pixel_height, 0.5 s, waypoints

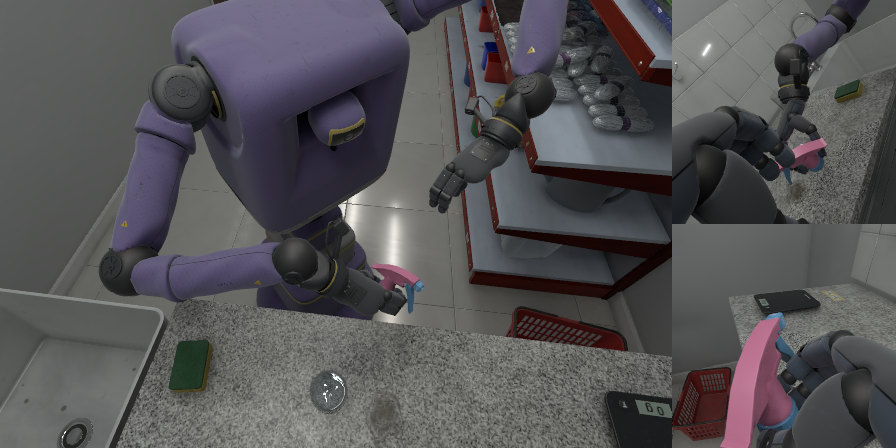R 82 611 301, 42 79 44, 70 3 -72, 27, tips 16 21 105, 26 64 106, 7 64 106. L 196 489 421, -18 97 -17, 69 24 69, 46, tips 17 -9 106, 26 -71 107, 7 -71 107. Camera 774, -1 80 59, 100 1 0

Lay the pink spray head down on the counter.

R383287163500500500485t502511497i500492498m500496499 L465176294508500490499t500500500i500499500m500499500
